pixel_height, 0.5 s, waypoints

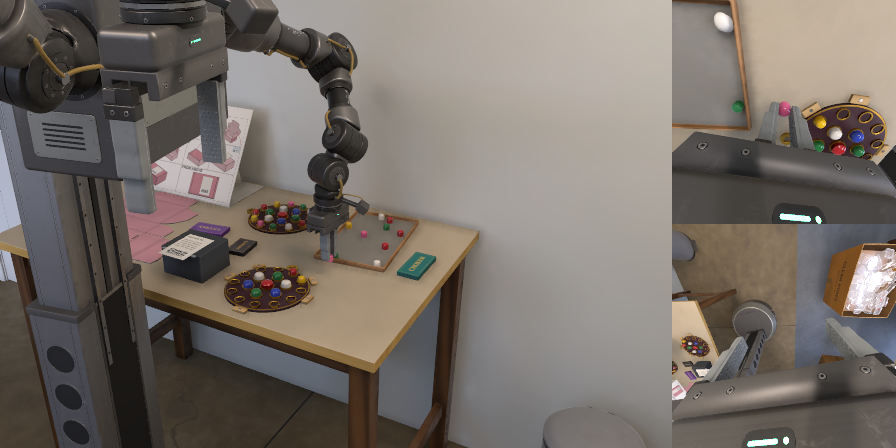R -129 188 510, 0 100 0, -30 0 -96, 110. L -15 719 1386, 1 100 0, -55 1 -84, 16. Base. Camera 779, 0 42 91, 100 0 0

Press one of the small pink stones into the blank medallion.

R181169592 L301272052500500501484 B500500500
